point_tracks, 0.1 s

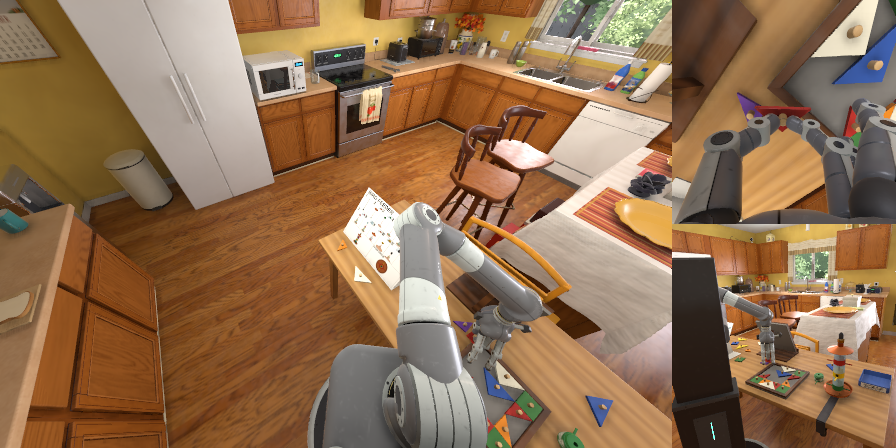R 539 425 855, -2 70 71, -32 67 -67, 7, tips 0 -18 175, 30 97 175, 0 13 178, -30 95 176. Base. Camera 1002, 0 -66 -75
0: (492.8, 322.2, 0.769)
1: (475.9, 330.8, 0.864)
2: (476.6, 337.9, 0.846)
3: (0.000, -0.018, 0.175)
4: (0.030, 0.097, 0.175)
5: (0.000, 0.013, 0.178)
6: (-0.030, 0.095, 0.176)
base: (0.000, 0.000, 0.000)

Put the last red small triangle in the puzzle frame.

0: (507.3, 339.3, 0.734)
1: (488.2, 347.5, 0.826)
2: (489.2, 353.3, 0.812)
3: (0.000, -0.009, 0.172)
4: (0.030, 0.094, 0.176)
5: (0.000, -0.003, 0.171)
6: (-0.030, 0.094, 0.176)
